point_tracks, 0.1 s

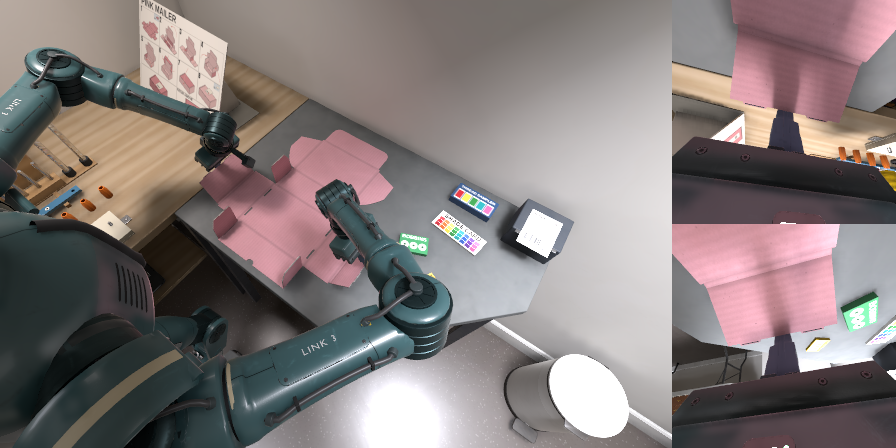R 79 93 764, 39 69 61, 59 -70 40, 0. L -341 -173 917, -39 19 90, -58 71 -40, 0. Base. Camera 1594, 0 -50 -87
0: (349.6, 228.1, 0.690)
1: (365.9, 265.7, 0.760)
2: (370.6, 259.4, 0.768)
10: (217.2, 144.8, 0.809)
11: (212.2, 164.3, 0.913)
12: (217.4, 159.8, 0.921)
base: (0.000, 0.000, 0.000)

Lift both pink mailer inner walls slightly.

0: (353.9, 227.4, 0.676)
1: (362.6, 263.0, 0.758)
2: (367.4, 256.6, 0.766)
10: (212.4, 138.9, 0.801)
11: (213.5, 164.3, 0.907)
12: (218.7, 159.8, 0.915)
